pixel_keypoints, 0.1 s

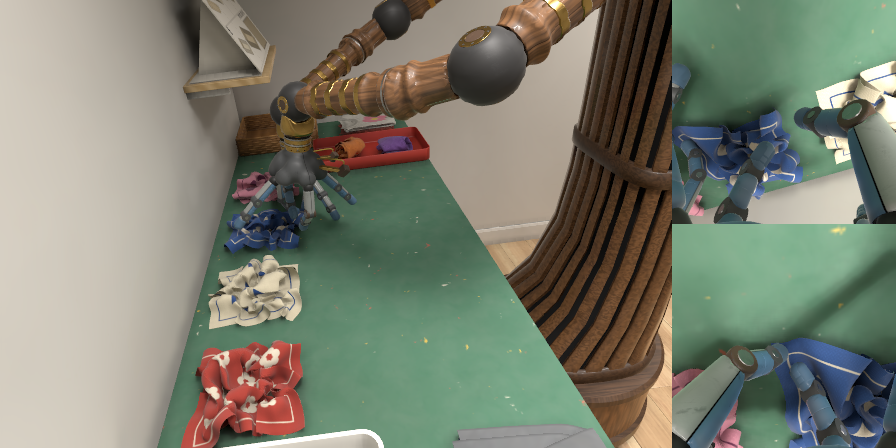R -99 -54 1297, 11 84 53, -72 43 -54, 11, tips 0 -8 180, 146 0 158, 0 23 179, -146 0 157. L -90 -15 1081, -3 85 52, 45 48 -76, 38, tips 0 28 179, 146 0 157, 0 -29 179, -146 0 158. Base. Camera 644, -10 -84 -52

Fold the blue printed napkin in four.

R459417501468471498462475502t500507500i500500500m500497499r500500501 L461422500466497503458482497i500500500m500500500r500500500 B500500500
